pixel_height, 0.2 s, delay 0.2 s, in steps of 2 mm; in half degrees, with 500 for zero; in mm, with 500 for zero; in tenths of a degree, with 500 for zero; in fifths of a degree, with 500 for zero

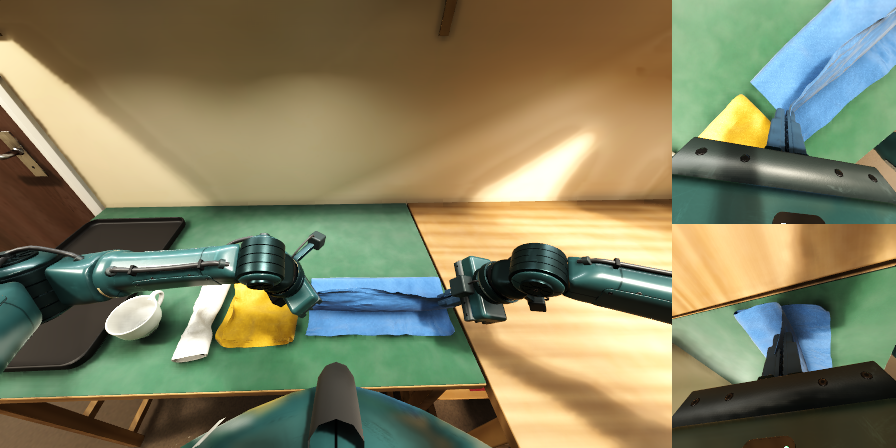R 239 454 281, -25 91 33, -9 32 -94, 2. L -56 440 286, 23 91 34, 58 15 -80, 2. Base. Head 0 40. Camera 1310, 0 64 77, 100 0 0

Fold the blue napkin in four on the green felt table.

R444312418510502500502 L309312420512508505498 B500500500
